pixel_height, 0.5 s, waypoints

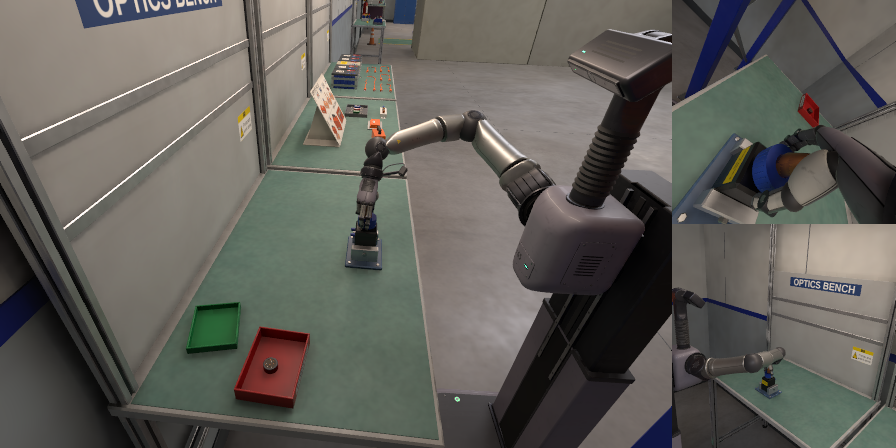R 110 579 890, 0 100 1, -33 1 -94, 62, tips 13 2 105, 20 77 105, 5 77 105, -8 34 55. Base. Camera 710, 2 56 83, 100 -3 0

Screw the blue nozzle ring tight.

R367218132499368500501t500499500i500500500m500500500r500500500 B500500500
